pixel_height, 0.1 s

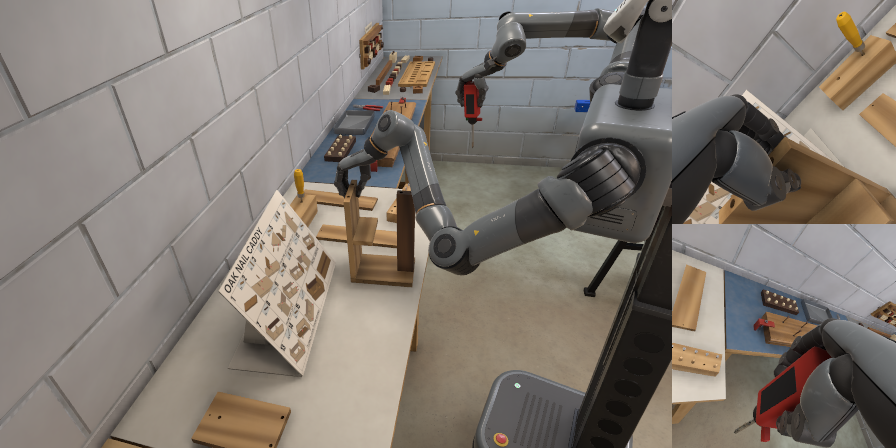R 384 521 1380, 1 100 0, -63 0 78, 33, tips 2 23 121, 26 69 124, 6 76 126, -15 75 121. L -7 629 1069, -11 99 -13, 95 6 -32, 9, tips 17 -33 123, 25 -59 125, 6 -58 124, -13 -56 121. Base. Camera 892, -5 57 82, 100 8 0

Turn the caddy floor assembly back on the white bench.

R470102373500500500485t515549477i498480493m500477493r501493499 L352190262498501501491t508452469i498529485m500515492r501510496 B500500500
